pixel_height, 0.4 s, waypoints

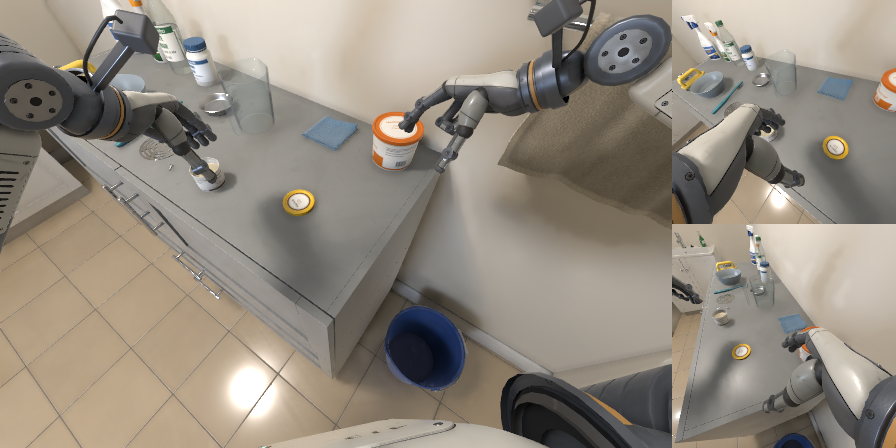R 139 276 353, -54 82 -20, -32 2 95, 90, tips 15 -6 124, 24 99 126, 6 99 125, -10 40 66, -21 39 59. L -203 288 339, 40 91 8, 30 -4 -95, 85, tips 15 3 125, 21 -97 125, 4 -97 125, -12 -98 121, -27 -94 107. Camera 468, 0 82 58, 100 0 0

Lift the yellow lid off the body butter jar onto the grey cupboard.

R423141192500500500499t500499500i500500500m500500500r500500500l500500500 L198153187504504501499t500500500i500500500m500501501r500500500l500497498
